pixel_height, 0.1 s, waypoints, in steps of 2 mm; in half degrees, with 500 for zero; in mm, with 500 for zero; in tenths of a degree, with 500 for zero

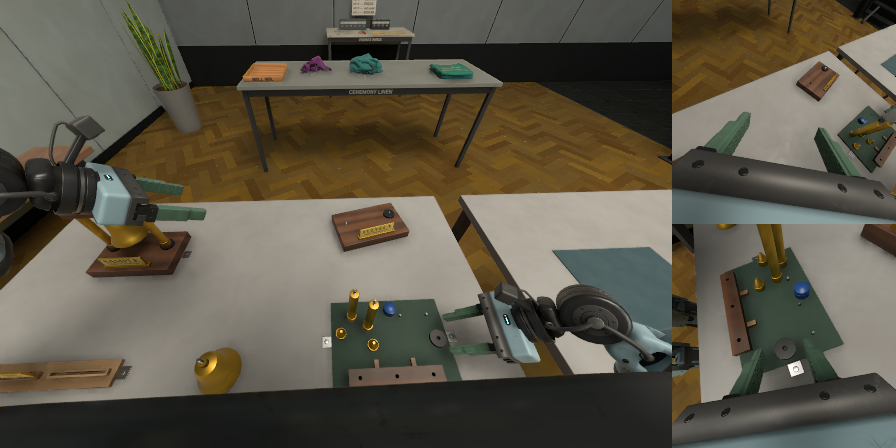R 243 494 144, -66 75 7, 11 0 99, 53. L -280 280 311, 53 65 55, 73 -1 -69, 90. Base. Camera 1366, 0 74 67, 100 0 0

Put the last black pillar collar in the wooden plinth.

R444335427 L185200543500501500500 B500500500
